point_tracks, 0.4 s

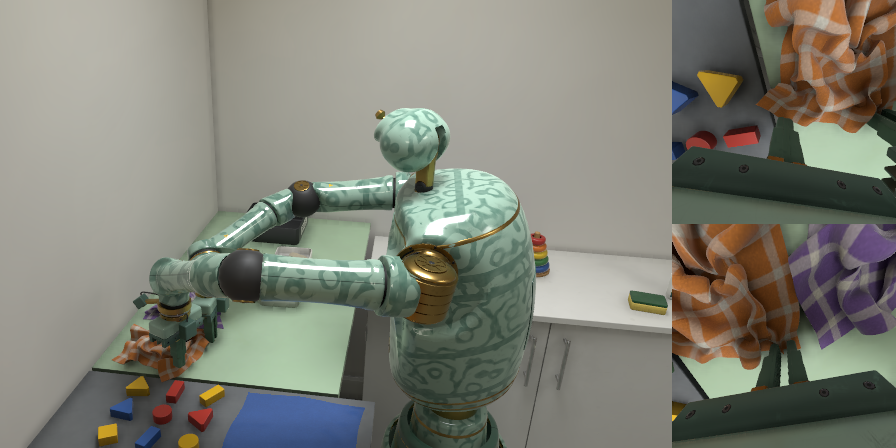R -302 269 1457, -3 91 41, 15 -40 91, 11. L -345 301 1324, -4 92 40, 53 -32 78, 0. Base. Camera 857, 3 -91 -40
0: (207.4, 291.1, 1.408)
1: (208.2, 337.7, 1.443)
2: (212.4, 330.5, 1.471)
10: (174.4, 313.0, 1.276)
11: (181.5, 357.5, 1.332)
12: (174.8, 362.0, 1.316)
base: (0.000, 0.000, 0.000)

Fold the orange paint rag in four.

0: (207.8, 292.8, 1.410)
1: (208.9, 338.8, 1.447)
2: (212.7, 332.4, 1.471)
10: (174.2, 313.1, 1.277)
11: (181.3, 357.6, 1.332)
12: (174.6, 362.1, 1.317)
